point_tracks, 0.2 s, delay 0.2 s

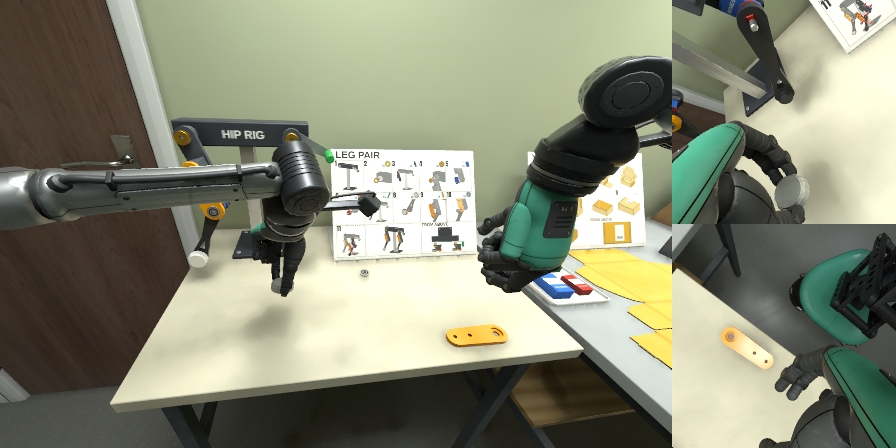R 233 39 367, -14 26 96, 5 97 -25, 46, tips 15 16 125, 24 77 125, 6 77 125, -10 40 66, -21 39 60. L -91 98 421, -16 94 31, 33 34 -88, 25, tips 15 -25 124, 24 -65 125, 5 -65 125, -10 -43 56, -22 -42 51. Base. Camera 405, 4 -87 -48
0: (576.2, 231.1, 0.252)
1: (485.2, 227.7, 0.375)
2: (494.4, 271.5, 0.358)
3: (0.015, 0.016, 0.125)
4: (0.024, 0.077, 0.125)
5: (0.006, 0.077, 0.125)
6: (-0.010, 0.040, 0.066)
7: (-0.021, 0.039, 0.060)
10: (289.4, 213.8, 0.384)
11: (284.1, 287.4, 0.401)
12: (280.4, 273.0, 0.441)
13: (0.015, -0.025, 0.124)
14: (0.024, -0.065, 0.125)
15: (0.005, -0.065, 0.125)
16: (-0.010, -0.043, 0.056)
17: (-0.022, -0.042, 0.051)
base: (0.000, 0.000, 0.000)

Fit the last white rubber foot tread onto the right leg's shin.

0: (576.2, 231.1, 0.252)
1: (485.2, 227.8, 0.375)
2: (494.4, 271.5, 0.358)
7: (-0.022, 0.039, 0.059)
10: (309.9, 226.8, 0.417)
11: (282.3, 288.5, 0.430)
12: (286.9, 280.7, 0.460)
13: (0.016, -0.044, 0.118)
14: (0.023, -0.057, 0.123)
15: (0.005, -0.056, 0.121)
16: (-0.011, -0.042, 0.056)
17: (-0.021, -0.042, 0.051)
